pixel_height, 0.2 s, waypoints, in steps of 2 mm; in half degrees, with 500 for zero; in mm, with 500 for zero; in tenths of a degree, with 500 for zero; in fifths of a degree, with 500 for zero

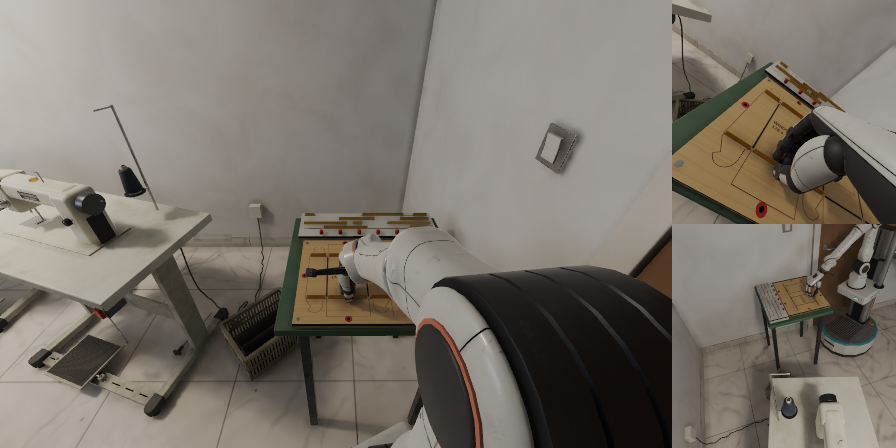R 35 634 536, -1 100 0, 0 0 100, 4, tips 21 54 176, 33 79 178, 9 79 177, -14 61 80, -31 60 72. Base. Head -23 36. Camera 1473, 0 59 81, 100 0 0

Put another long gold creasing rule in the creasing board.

R347291422500500500502t500499500i499501500m500500500r500500499l501500500
